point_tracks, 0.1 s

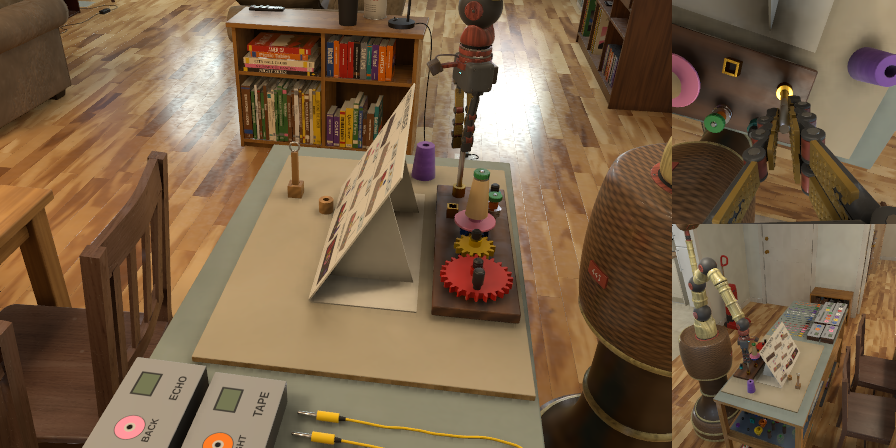R 271 -174 1368, 0 85 53, -19 -52 83, 9. Base. Camera 751, 0 -85 -53
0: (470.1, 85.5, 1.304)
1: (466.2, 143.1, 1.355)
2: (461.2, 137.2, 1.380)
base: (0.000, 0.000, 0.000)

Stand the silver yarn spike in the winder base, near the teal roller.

0: (470.2, 91.5, 1.309)
1: (465.4, 147.7, 1.365)
2: (461.9, 143.6, 1.382)
